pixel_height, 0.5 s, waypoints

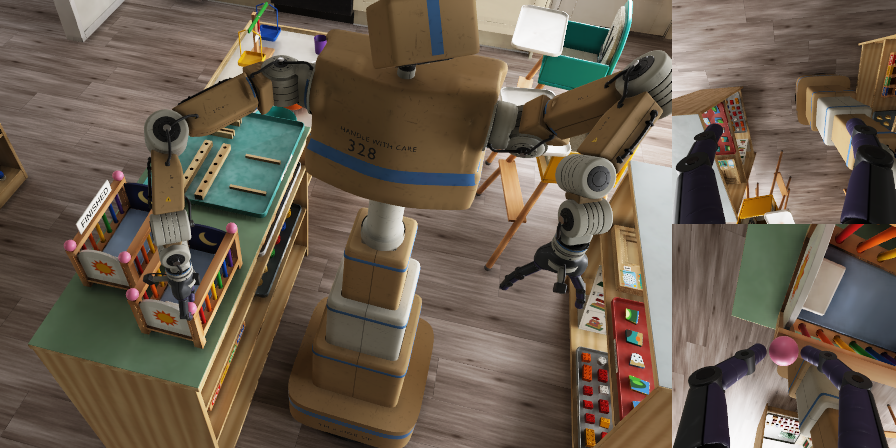R -322 1246 786, 0 100 0, -4 0 100, 36, tips 0 -27 146, 0 26 147. L 450 957 649, 0 100 0, -96 0 28, 126, tips 0 75 146, 0 -74 147. Base. Camera 1439, 3 76 65, 100 -4 0

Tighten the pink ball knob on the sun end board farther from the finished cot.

R189306192500437500475t500519494i500475491 L541293481 B500500500
